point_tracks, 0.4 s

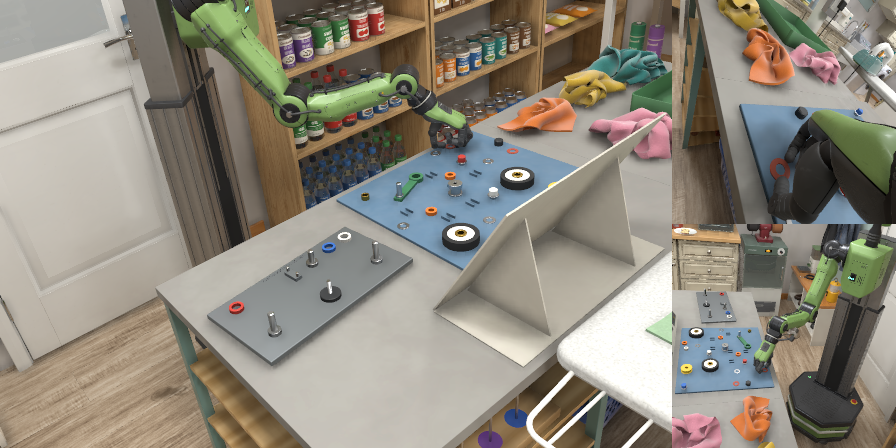R 292 -189 1630, 12 83 54, 99 -3 -17, 11, tips 17 28 106, 18 64 107, 6 43 73, -10 40 64. Base. Camera 760, -12 -83 -54
0: (449.1, 104.6, 1.565)
1: (443.8, 149.0, 1.632)
2: (456.2, 148.4, 1.627)
3: (0.017, 0.028, 0.106)
4: (0.018, 0.064, 0.107)
5: (0.006, 0.043, 0.073)
6: (-0.010, 0.040, 0.064)
base: (0.000, 0.000, 0.000)

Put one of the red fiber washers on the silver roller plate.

0: (449.0, 104.8, 1.565)
1: (445.9, 149.0, 1.631)
2: (453.9, 148.7, 1.628)
3: (0.017, 0.031, 0.105)
4: (0.019, 0.059, 0.107)
5: (0.006, 0.043, 0.069)
6: (-0.010, 0.040, 0.060)
